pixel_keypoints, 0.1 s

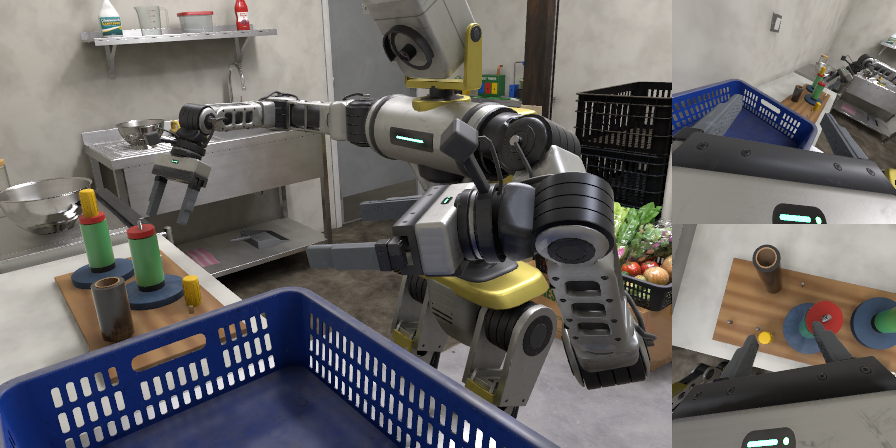R -344 -19 1104, -27 96 -11, -87 -19 46, 76. L 13 8 547, -87 6 50, 44 -37 82, 110. Base. Camera 522, -6 -94 -33

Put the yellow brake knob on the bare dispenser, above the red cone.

R349406484356497497320487486 L628500500
